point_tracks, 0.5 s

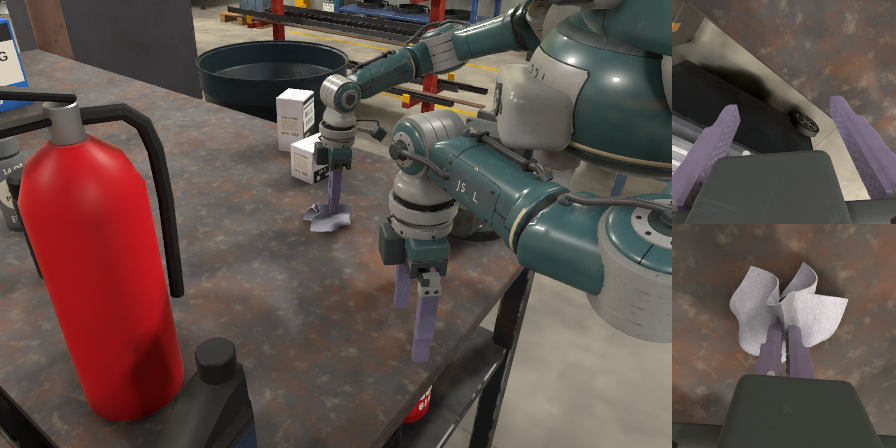R -6 -35 1061, -6 86 51, -22 -51 83, 4. L 88 117 627, -1 85 53, -13 -52 84, 80. Camera 1440, 1 -85 -53
0: (335.9, 149.7, 0.999)
1: (333.5, 208.3, 1.051)
2: (331.0, 202.5, 1.071)
10: (418.6, 237.4, 0.564)
11: (399.9, 295.5, 0.669)
12: (420.8, 353.4, 0.585)

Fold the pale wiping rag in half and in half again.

0: (333.6, 162.6, 0.955)
1: (332.6, 223.5, 1.006)
2: (329.8, 216.5, 1.028)
10: (418.6, 237.5, 0.564)
11: (399.9, 295.5, 0.669)
12: (420.8, 353.5, 0.585)
